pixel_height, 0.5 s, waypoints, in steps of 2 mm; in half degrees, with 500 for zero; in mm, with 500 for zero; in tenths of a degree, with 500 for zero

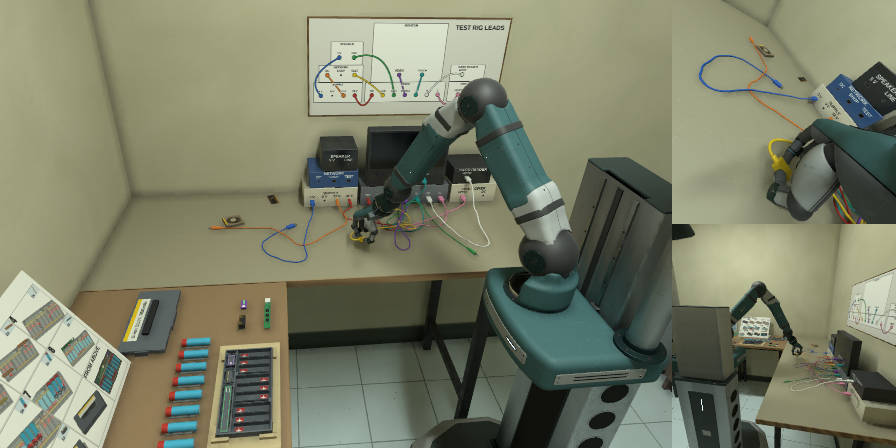R 100 782 1218, 0 100 -8, -58 6 81, 4, tips 19 33 107, 18 58 109, 6 45 63. Base. Camera 1633, 1 51 86, 100 -2 0

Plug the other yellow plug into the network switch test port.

R369244410517486495497t500510495i502489494m500500501 B500500500
